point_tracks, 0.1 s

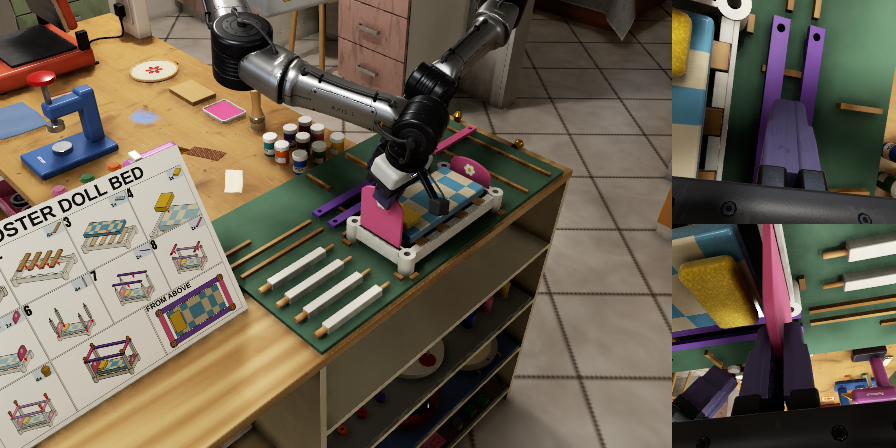R 87 -48 1121, -24 58 78, -71 44 -55, 5. L 80 -117 1257, -55 79 27, -67 -61 42, 0. Base. Camera 817, 1 -78 -63
0: (408.2, 149.0, 1.027)
1: (390.0, 192.3, 1.128)
2: (380.3, 198.3, 1.114)
10: (412.3, 110.3, 1.225)
11: (372.9, 159.5, 1.262)
12: (380.1, 165.3, 1.253)
base: (0.000, 0.000, 0.000)

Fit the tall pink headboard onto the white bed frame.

0: (407.8, 153.2, 1.032)
1: (388.8, 196.6, 1.131)
2: (381.0, 201.4, 1.120)
10: (412.3, 110.3, 1.225)
11: (372.9, 159.4, 1.262)
12: (380.1, 165.3, 1.253)
